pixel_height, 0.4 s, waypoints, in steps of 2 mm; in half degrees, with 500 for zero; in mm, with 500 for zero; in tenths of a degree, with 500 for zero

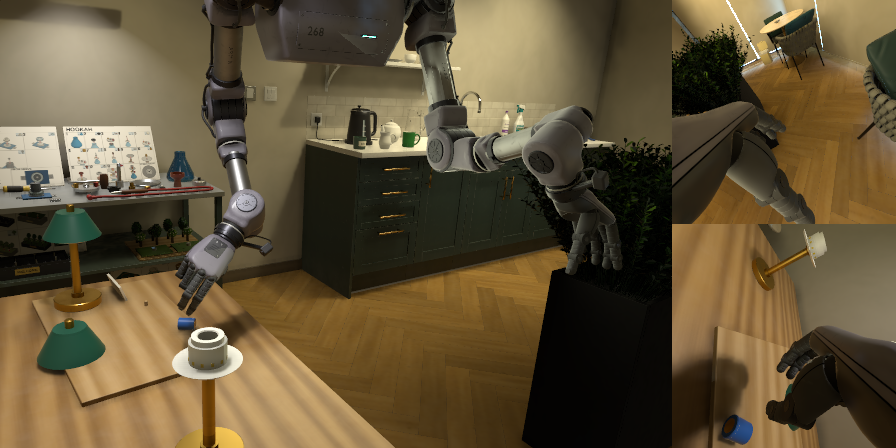R -265 448 956, -50 87 -4, -7 -8 -99, 39, tips 15 20 124, 23 74 126, 5 74 125, -11 40 66, -27 38 60. L 463 287 843, 5 98 -18, -86 -5 -51, 96, tips 15 12 123, 26 -105 124, 5 -106 125, -16 -106 122, -40 -102 103. Base. Camera 1303, 1 27 96, 100 -5 0

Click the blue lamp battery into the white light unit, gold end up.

R190307410509484509501t500500500i500500500m500501500r500500501l500501500 L592264508500500500500 B500500500
